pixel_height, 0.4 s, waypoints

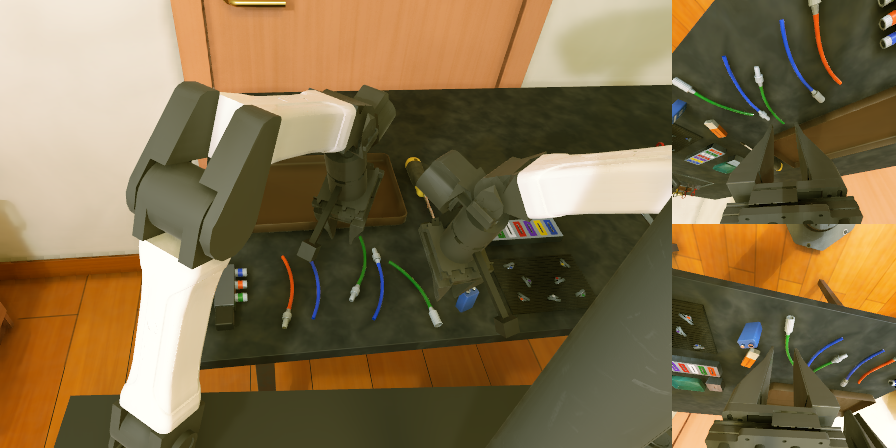R 214 630 467, -8 95 30, -97 0 -25, 27. L 47 595 549, 13 94 30, -94 2 34, 29. Camera 701, 4 72 69, 100 -6 0

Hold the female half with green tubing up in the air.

R435314013502500501500 L341235106
